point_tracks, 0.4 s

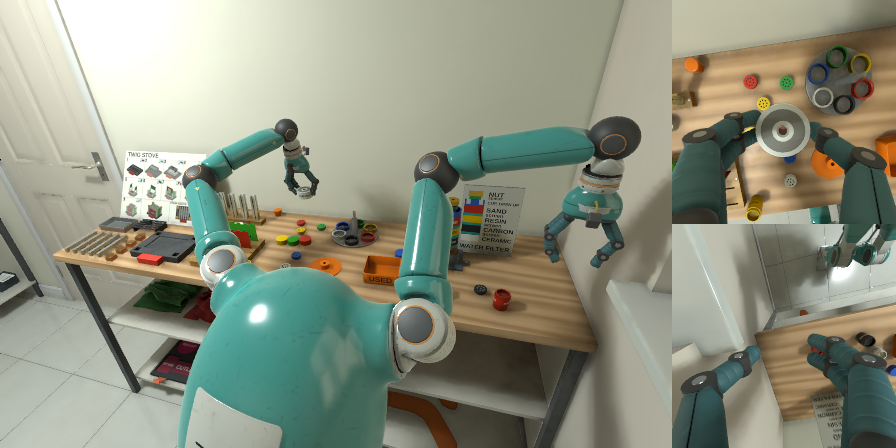R 472 63 711, 6 87 49, -89 -17 42, 52, tips 0 -35 146, 12 34 147, -12 34 147. L -110 -118 1267, 18 72 67, 88 19 -45, 49, tips 0 33 145, 12 -32 146, -12 -33 146. Base. Camera 708, -6 -87 -49
0: (592.0, 200.2, 0.652)
1: (596.2, 259.0, 0.696)
2: (553.6, 251.3, 0.726)
3: (0.000, -0.035, 0.146)
4: (0.012, 0.034, 0.147)
5: (-0.012, 0.034, 0.147)
10: (295.0, 160.7, 1.188)
11: (312.0, 190.8, 1.252)
12: (295.7, 188.0, 1.283)
13: (0.000, 0.033, 0.145)
14: (0.012, -0.032, 0.146)
15: (-0.012, -0.033, 0.146)
base: (0.000, 0.000, 0.000)

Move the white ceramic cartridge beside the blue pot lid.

0: (592.0, 200.3, 0.652)
1: (596.4, 259.2, 0.696)
2: (553.5, 251.4, 0.726)
10: (323.6, 161.4, 1.167)
11: (337.9, 192.3, 1.230)
12: (325.4, 189.1, 1.259)
13: (0.000, 0.017, 0.141)
14: (0.012, -0.021, 0.144)
15: (-0.012, -0.021, 0.144)
